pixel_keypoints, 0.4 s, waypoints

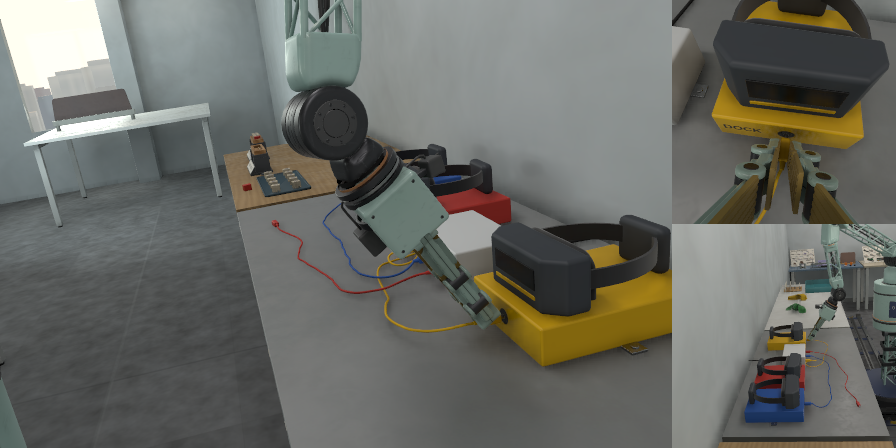R 198 116 792, 63 69 35, 22 27 -94, 11. Camera 430, -14 -94 -30

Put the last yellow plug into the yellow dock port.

R601531504647615496654623510
